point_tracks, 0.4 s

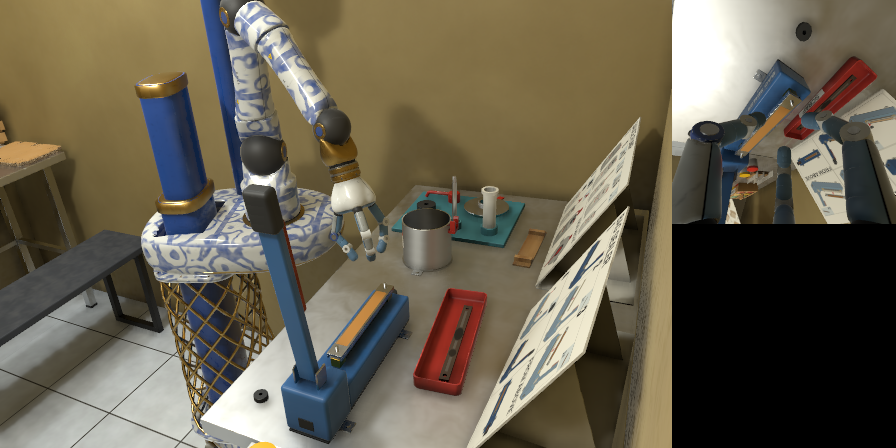R 63 54 1144, 28 95 14, 87 -19 -45, 47, tips 0 -32 146, 27 16 146, -27 16 146. Base. Camera 1533, -10 -89 -45
0: (350.0, 192.4, 1.127)
1: (352.1, 253.3, 1.159)
2: (382.3, 247.5, 1.129)
3: (0.000, -0.032, 0.146)
4: (0.027, 0.016, 0.146)
5: (-0.027, 0.016, 0.146)
base: (0.000, 0.000, 0.000)

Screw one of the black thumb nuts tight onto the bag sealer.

0: (370.9, 202.9, 1.187)
1: (366.4, 259.1, 1.225)
2: (395.4, 253.1, 1.224)
3: (0.000, -0.030, 0.146)
4: (0.024, 0.014, 0.146)
5: (-0.024, 0.014, 0.145)
